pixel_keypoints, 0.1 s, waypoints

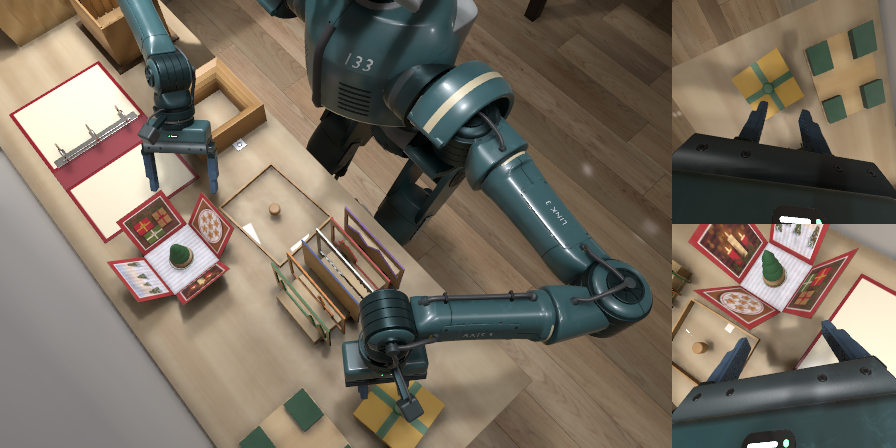R -282 -73 1044, -2 85 52, -100 -4 2, 100. L 69 245 841, 4 62 78, -100 10 -3, 44. Base. Camera 993, -1 -41 -91

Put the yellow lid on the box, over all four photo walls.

L574706530549770517591763518 B501499500
